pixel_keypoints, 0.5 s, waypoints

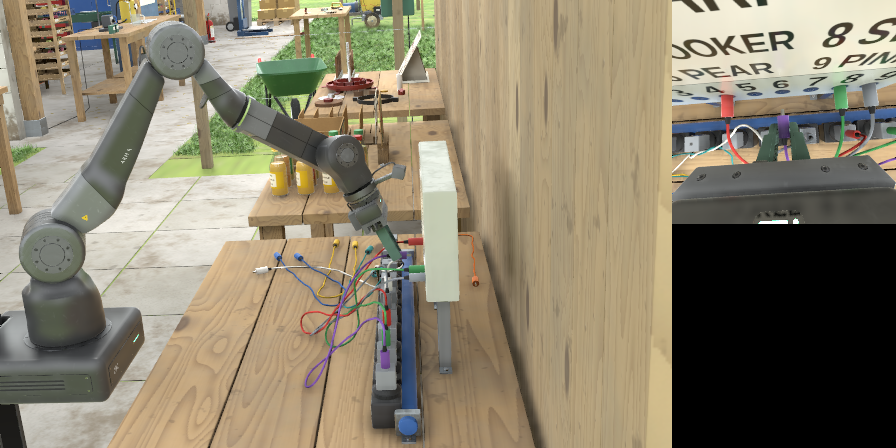R 117 55 1740, 49 84 24, -6 31 -95, 15. Base. Camera 794, -7 -95 -31

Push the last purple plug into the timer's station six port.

R529464499557537495557542503
